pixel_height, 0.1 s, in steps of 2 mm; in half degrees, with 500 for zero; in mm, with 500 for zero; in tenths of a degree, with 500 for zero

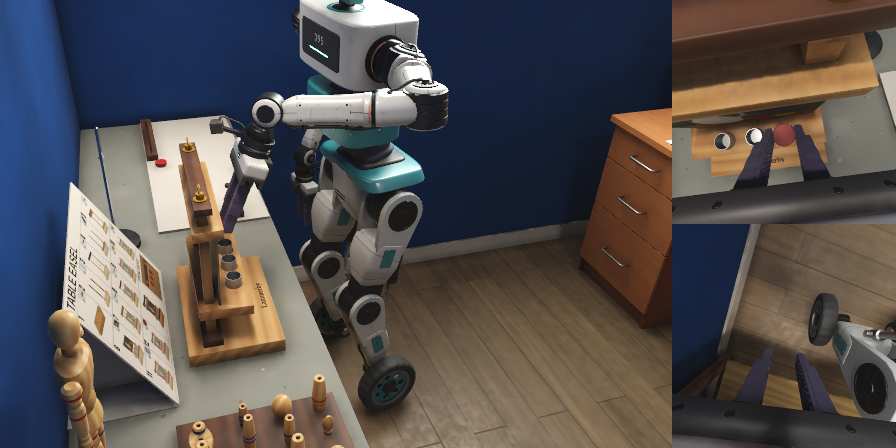R -80 1261 2003, 0 100 0, 48 0 -88, 36. L -210 732 1146, -36 93 -11, -28 1 96, 32. Base. Camera 1728, 1 54 84, 100 -3 0

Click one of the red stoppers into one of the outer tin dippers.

L225224493500500500490
